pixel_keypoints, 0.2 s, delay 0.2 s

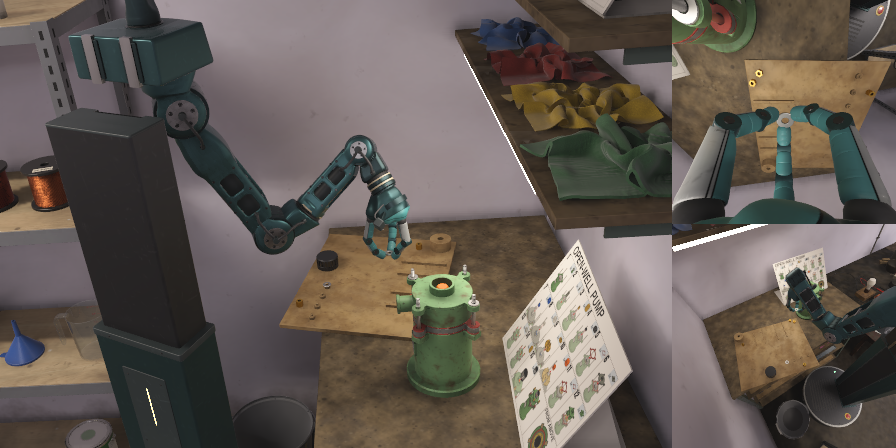R 122 62 1608, 8 88 48, -71 -29 64, 16, tips 0 -16 151, 15 9 151, -14 8 151. Base. Camera 1041, -8 -88 -47

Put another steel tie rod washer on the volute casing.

R586459453590536456584530452t500507497i492495496m509495496 B500500500
